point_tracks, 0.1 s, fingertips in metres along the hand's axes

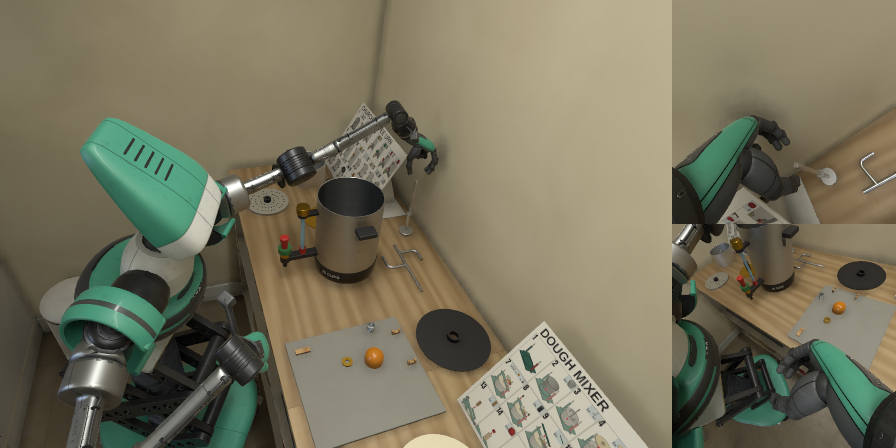R -220 260 920, -68 33 66, 68 -6 73, 29, tips 15 25 124, 24 69 125, 6 69 125, -10 40 66, -21 39 60. L 266 -172 1431, -7 78 63, -96 11 -25, 46, tips 15 -16 124, 24 -77 125, 6 -77 125, -10 -40 66, -22 -39 60. Base. Camera 1034, 6 -77 -64
0: (261.5, 340.3, 0.841)
1: (217.8, 352.6, 0.902)
2: (238.3, 346.2, 0.938)
3 thumb: (0.015, 0.025, 0.124)
4 index: (0.024, 0.069, 0.125)
5 middle: (0.006, 0.069, 0.125)
6 ring: (-0.010, 0.040, 0.066)
7 little: (-0.021, 0.039, 0.060)
10: (425.7, 135.4, 1.355)
11: (408.8, 170.0, 1.423)
12: (427.6, 168.2, 1.439)
13 thumb: (0.015, -0.016, 0.124)
14 index: (0.024, -0.077, 0.125)
15 middle: (0.006, -0.077, 0.125)
16 ring: (-0.010, -0.040, 0.066)
17 little: (-0.022, -0.039, 0.060)
base: (0.000, 0.000, 0.000)

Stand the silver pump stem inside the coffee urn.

0: (261.6, 340.4, 0.841)
1: (217.8, 352.7, 0.902)
2: (238.3, 346.2, 0.938)
3 thumb: (0.015, 0.024, 0.124)
4 index: (0.024, 0.068, 0.125)
5 middle: (0.006, 0.070, 0.125)
10: (425.1, 141.3, 1.370)
11: (408.6, 175.2, 1.438)
12: (427.0, 173.1, 1.455)
13 thumb: (0.016, -0.016, 0.124)
14 index: (0.023, -0.078, 0.125)
17 little: (-0.021, -0.039, 0.060)
